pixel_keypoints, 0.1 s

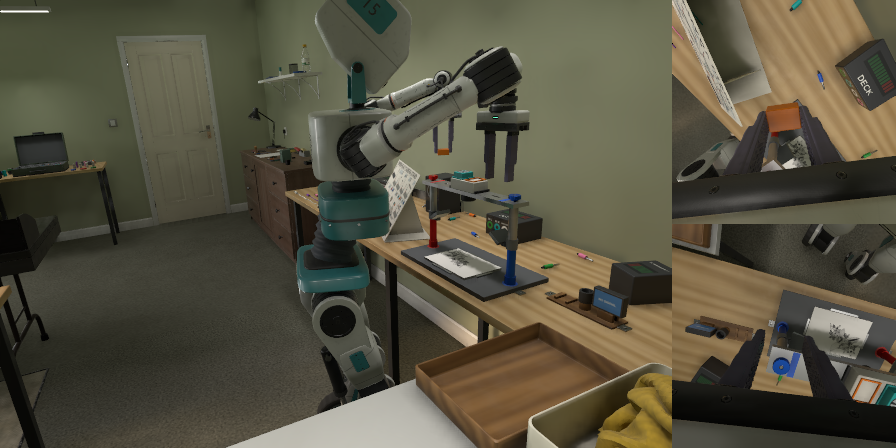R 432 -128 1131, 6 96 29, -49 -22 84, 52. L 413 -287 1648, 7 95 30, 99 -3 -13, 42. Base. Camera 576, -7 -95 -29

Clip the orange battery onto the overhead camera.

R663358499672429499650424499 L605340500612387500599389499 B504500518
